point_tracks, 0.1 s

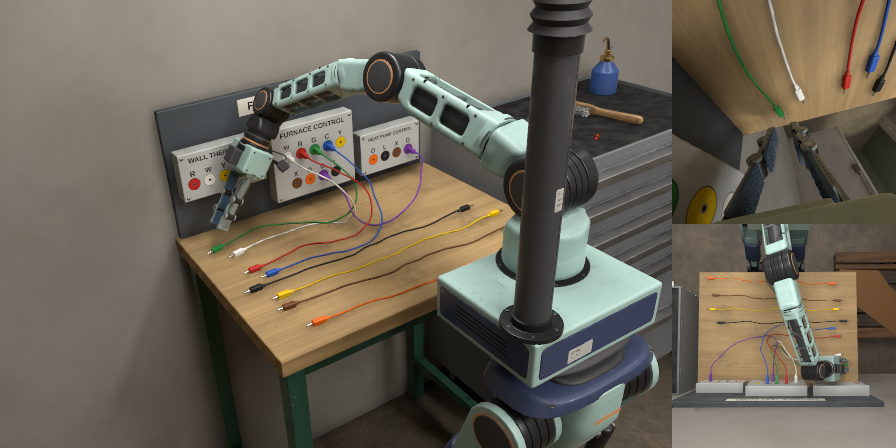R -259 -11 1523, -42 90 14, 54 37 -76, 25. Base. Camera 785, -6 -87 -48
0: (242.2, 170.1, 1.507)
1: (216.8, 214.5, 1.540)
2: (224.9, 221.7, 1.506)
base: (0.000, 0.000, 0.000)

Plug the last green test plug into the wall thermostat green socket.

0: (240.3, 174.0, 1.512)
1: (214.7, 218.0, 1.545)
2: (223.0, 225.4, 1.511)
